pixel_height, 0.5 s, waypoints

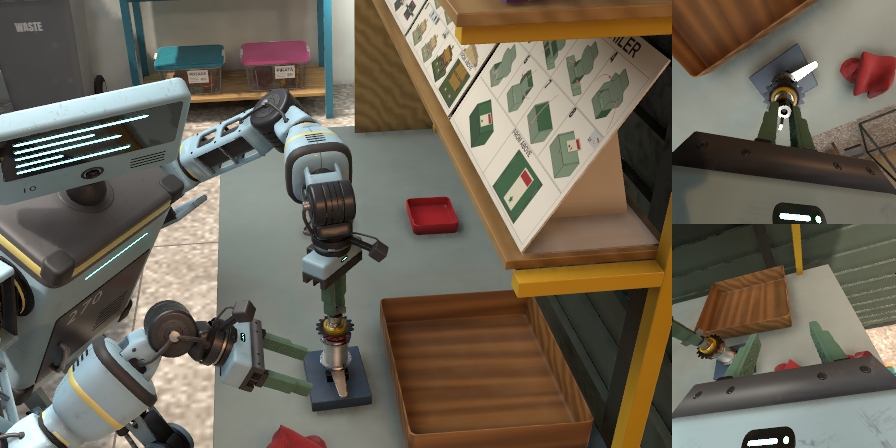R -65 833 919, 87 49 11, 13 1 -99, 69. L -15 878 1136, 1 100 -1, -59 0 -81, 17. Base. Camera 1062, -1 53 85, 100 1 0

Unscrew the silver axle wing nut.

R300369229 L333304184499438500526 B500500500
